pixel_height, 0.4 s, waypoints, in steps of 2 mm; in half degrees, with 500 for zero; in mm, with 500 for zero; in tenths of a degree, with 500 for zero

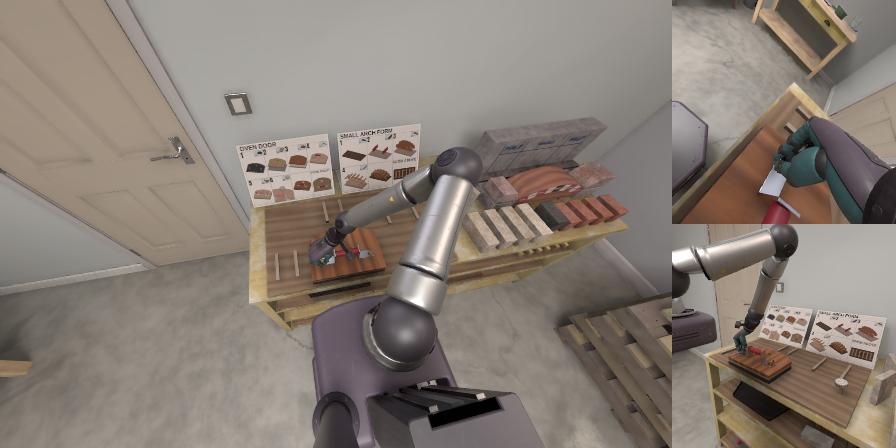R -51 818 366, 8 100 2, -94 8 -34, 1, tips 15 39 124, 21 51 126, 3 58 125, -13 54 122, -28 50 109. Base. Camera 1681, 0 83 56, 100 0 0

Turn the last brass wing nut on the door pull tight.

R321262432500520500499t506537479i498476487m501488495r501494498l500501500 B500500500
